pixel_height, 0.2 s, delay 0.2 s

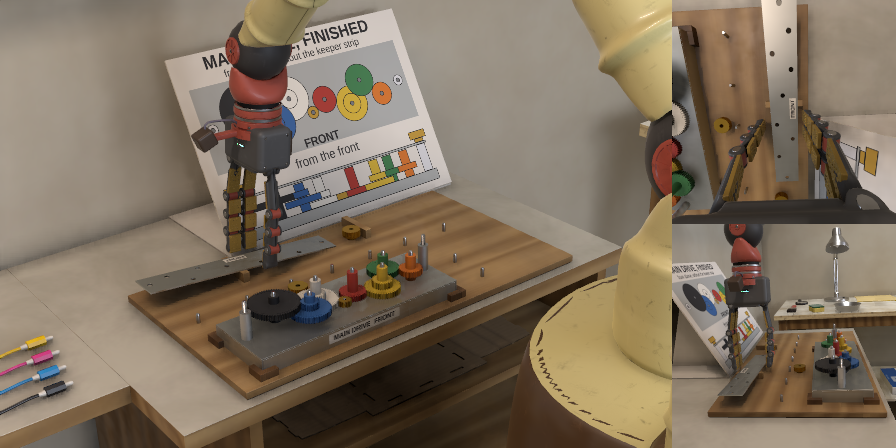R -136 686 1392, -8 100 -6, -59 0 81, 60. Camera 732, -1 43 90, 100 3 0

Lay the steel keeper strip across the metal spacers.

R255249039501500500460
